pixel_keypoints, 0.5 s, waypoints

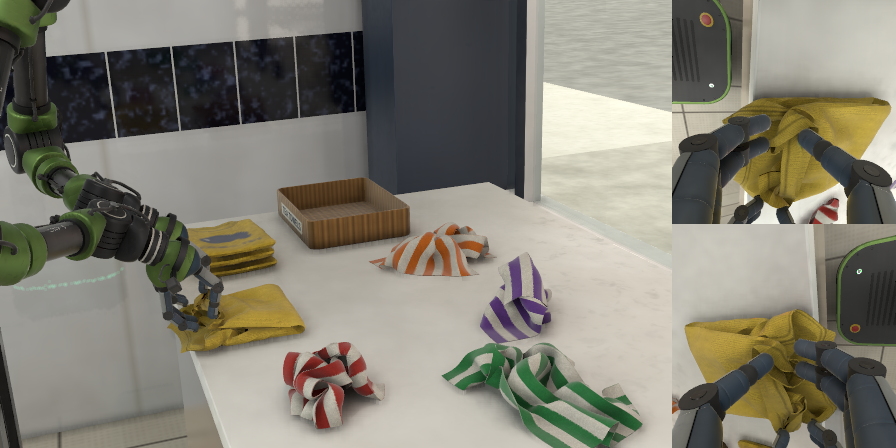R -232 160 1477, 35 82 46, -90 43 -8, 19, tips 0 -18 145, 12 17 146, -12 17 146. L -269 126 1588, 41 87 28, 86 -47 21, 25, tips 0 22 146, 12 -21 147, -12 -21 147. Base. Camera 644, -5 -95 -30

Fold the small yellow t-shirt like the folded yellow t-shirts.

R327521490359607490333618487t500497501i500503501m500503501 L319486491351571490325584487t500500500i500499500m500500500
